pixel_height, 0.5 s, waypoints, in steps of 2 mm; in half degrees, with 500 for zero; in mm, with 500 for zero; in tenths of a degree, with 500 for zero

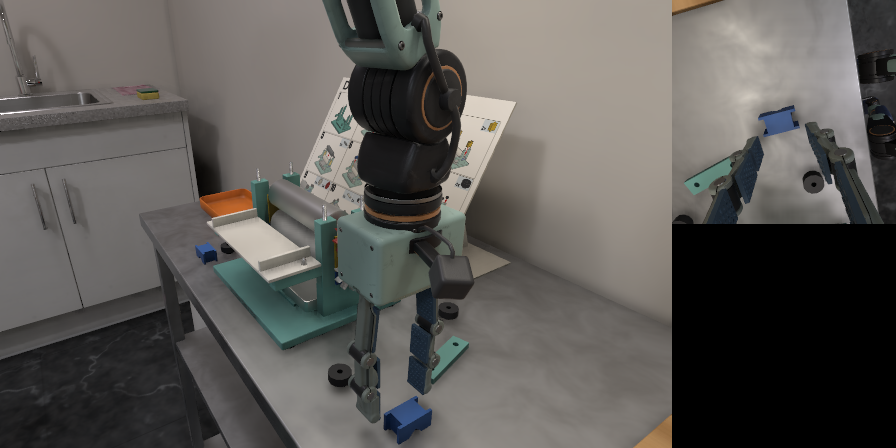R 53 331 361, 0 100 0, -83 0 -55, 53. Base. Camera 1171, -1 40 92, 100 2 0

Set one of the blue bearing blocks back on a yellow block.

R394390415 B500500500
